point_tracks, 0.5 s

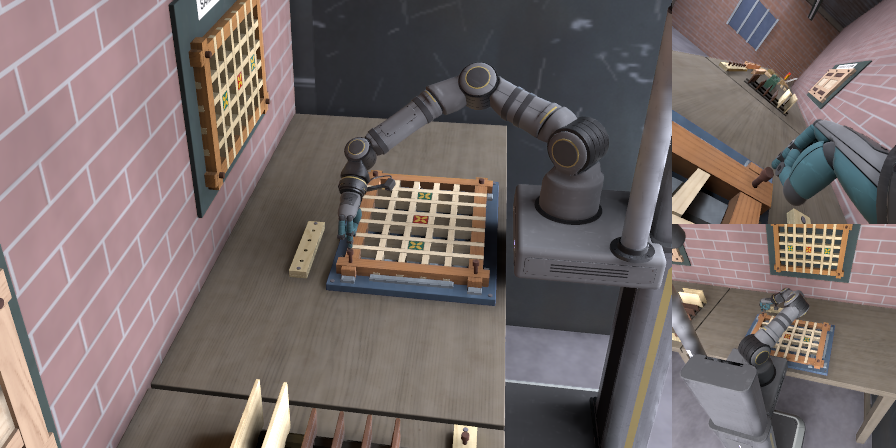R 30 45 1784, -1 97 23, -35 21 -91, 0, tips 18 37 68, 15 41 105, 5 37 63. Base. Camera 1072, -2 -84 -54
0: (348.9, 190.5, 1.757)
1: (349.9, 242.1, 1.793)
2: (346.9, 244.2, 1.775)
3: (0.018, 0.037, 0.068)
4: (0.015, 0.041, 0.105)
5: (0.005, 0.037, 0.063)
base: (0.000, 0.000, 0.000)

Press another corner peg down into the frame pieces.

0: (349.2, 193.1, 1.763)
1: (350.0, 244.5, 1.800)
2: (347.0, 246.6, 1.782)
4: (0.014, 0.041, 0.105)
